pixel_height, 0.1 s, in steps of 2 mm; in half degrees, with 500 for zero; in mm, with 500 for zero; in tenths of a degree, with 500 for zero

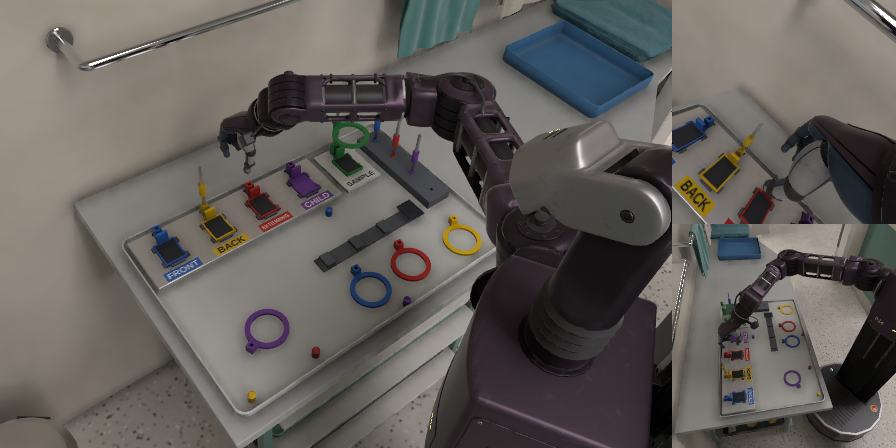R -124 762 798, -8 99 -8, -73 0 68, 26, tips 13 13 105, 13 66 105, 6 37 62, -8 33 56, -18 33 50. Base. Camera 1684, 5 76 65, 100 -7 0

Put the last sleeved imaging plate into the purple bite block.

R268166452501473499501t500499500m500500500r500500500l501500499 B500500500
